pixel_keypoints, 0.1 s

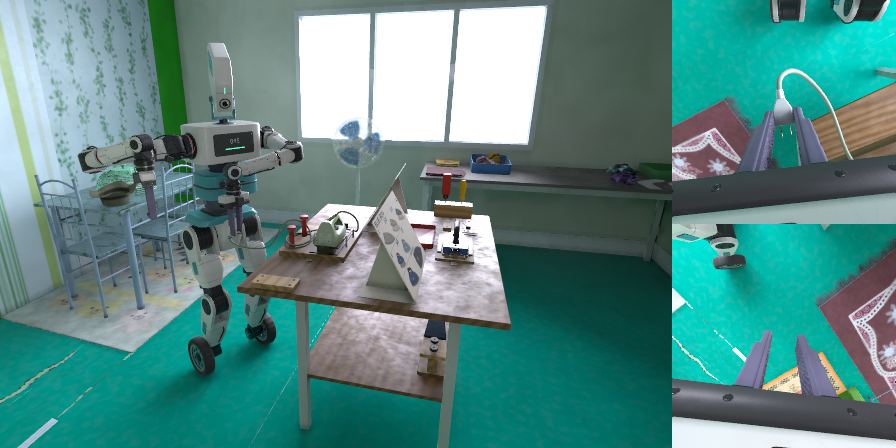R -674 -35 1550, 1 95 32, 47 28 -84, 34. L -424 34 1795, 0 96 28, 59 -23 78, 26. Base. Camera 679, 0 -95 -32

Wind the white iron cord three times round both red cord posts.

R312437500317481500318487500 L398470500403510497397512503 B500500501
